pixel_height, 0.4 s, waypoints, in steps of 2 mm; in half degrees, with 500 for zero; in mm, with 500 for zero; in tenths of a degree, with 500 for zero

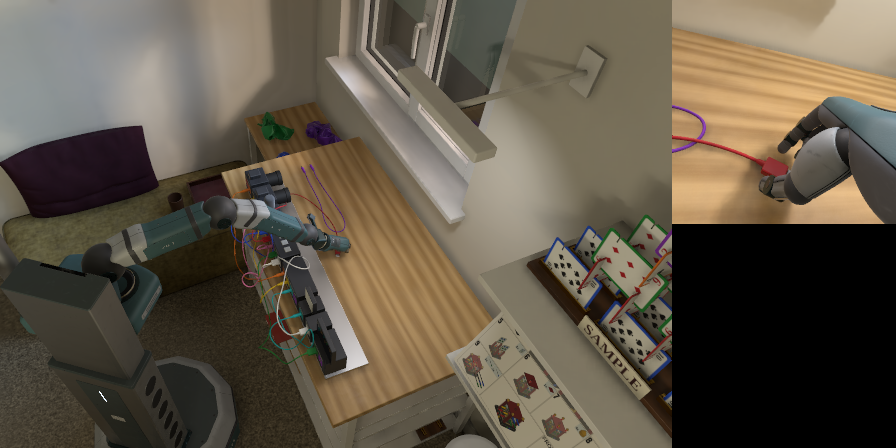R 67 1546 1241, 0 92 40, 100 2 -5, 20, tips 15 22 125, 15 71 125, 6 43 75. Base. Camera 2351, 3 75 66, 100 -4 0

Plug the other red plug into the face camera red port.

R337249398500500500499t500500499i500500500m500500500
